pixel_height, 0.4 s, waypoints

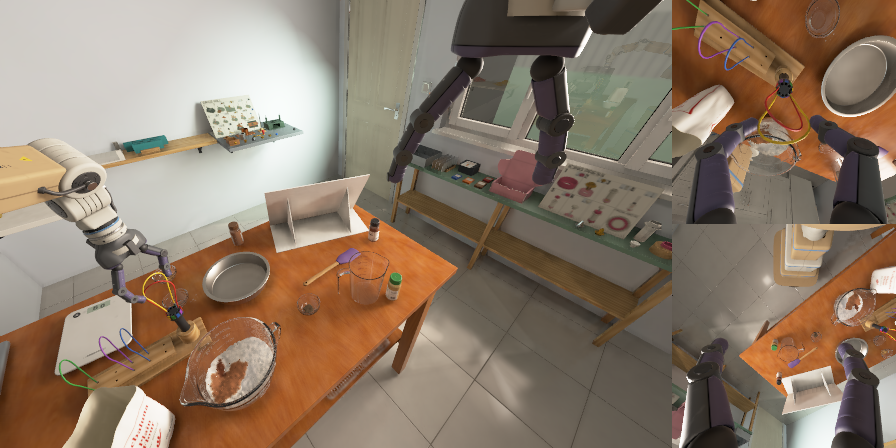R 135 110 229, 0 100 0, -100 0 3, 126, tips 0 -74 146, 0 74 147. L -427 470 370, 15 99 -3, 23 0 97, 60, tips 0 38 146, 0 -38 147. Base. Head 1 38. Camera 724, 0 62 79, 100 0 0

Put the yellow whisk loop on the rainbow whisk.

R469169614500500500500i500500500 L153283250500500500485t500498500i500503499 B500500500
